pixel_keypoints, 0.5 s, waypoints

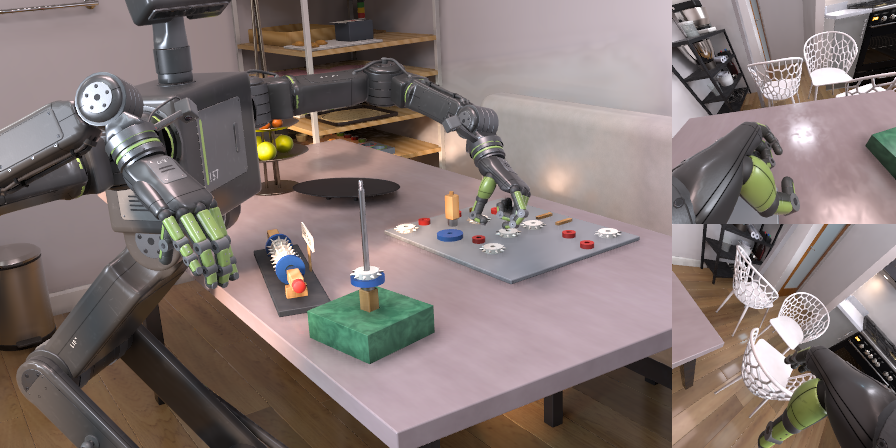R -171 49 1012, 8 95 31, 76 14 -64, 96, tips 15 -12 123, 21 106 124, 4 106 125, -13 107 122, -28 104 102. L 288 11 1508, -24 97 -1, -70 -17 69, 21, tips 16 -21 106, 17 -70 107, 6 -43 73, -10 -41 65, -21 -39 59. Base. Camera 604, -8 -95 -30

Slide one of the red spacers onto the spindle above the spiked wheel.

R347415501330546500392570500 L722401593711489578735489591t500501500i500497501m500500502r500500502l501500501 B500500500
